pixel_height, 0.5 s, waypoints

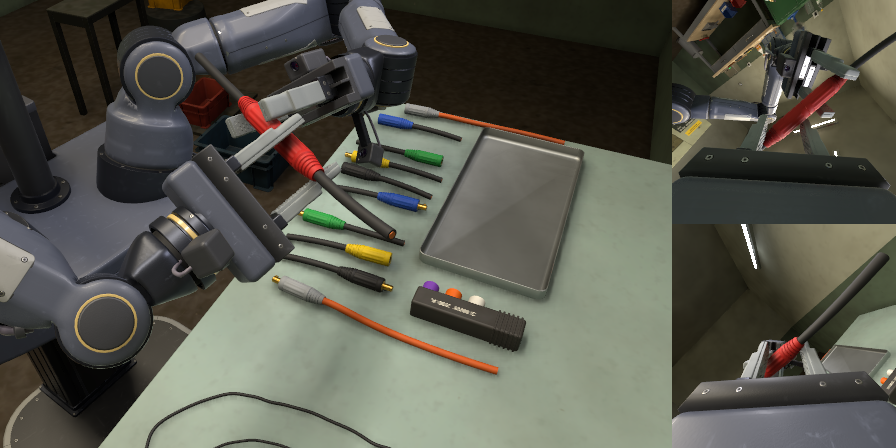R -24 307 447, 69 -24 68, 61 69 -39, 44. L -76 306 503, -63 -17 -76, 67 -61 -42, 46. Camera 640, 0 66 75, 100 -1 0

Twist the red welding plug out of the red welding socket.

R304151331492503485490 L258117334507503516490
